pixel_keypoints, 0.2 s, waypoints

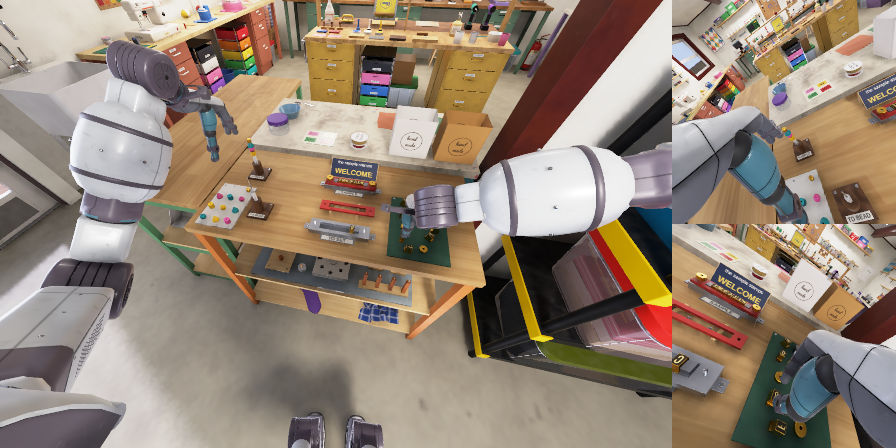R 224 13 714, -1 62 78, 33 -74 59, 10, tips 22 37 153, 24 80 155, 9 54 93. L -341 -250 679, 0 62 79, -6 78 -62, 119, tips 21 13 152, 30 -130 154, 6 -130 154. Base. Camera 1477, 0 -62 -79

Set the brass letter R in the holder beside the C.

R580466502568509506569501498t500500500i500500500m500500500 L369314501379396500395358500 B500500500
